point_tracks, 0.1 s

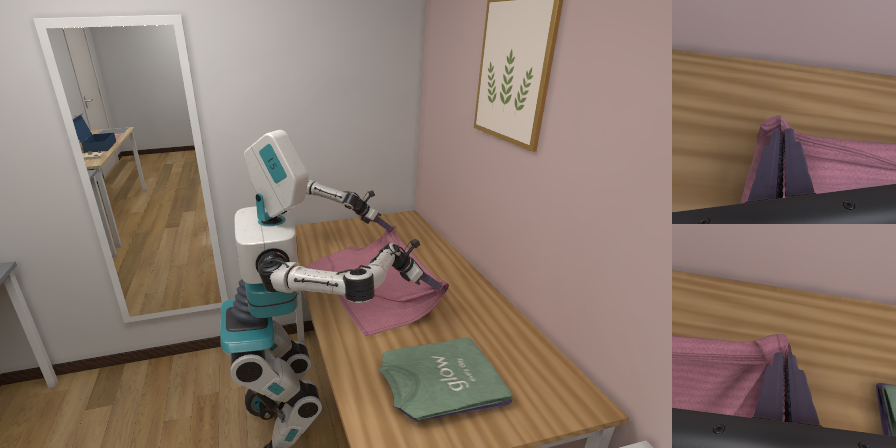R 384 233 1625, 75 50 43, 24 41 -88, 4. L 263 22 2084, 75 50 44, 39 20 -90, 4. Base. Camera 1050, -3 -90 -43
0: (414.7, 270.2, 1.573)
1: (434.5, 282.7, 1.635)
2: (437.2, 286.0, 1.614)
10: (371.3, 215.1, 2.032)
11: (390.0, 228.0, 2.073)
12: (387.6, 227.0, 2.095)
base: (0.000, 0.000, 0.000)

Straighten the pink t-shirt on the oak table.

0: (421.3, 273.9, 1.584)
1: (441.3, 285.9, 1.644)
2: (443.8, 288.9, 1.626)
10: (376.3, 217.9, 2.046)
11: (395.0, 230.3, 2.088)
12: (392.7, 229.4, 2.108)
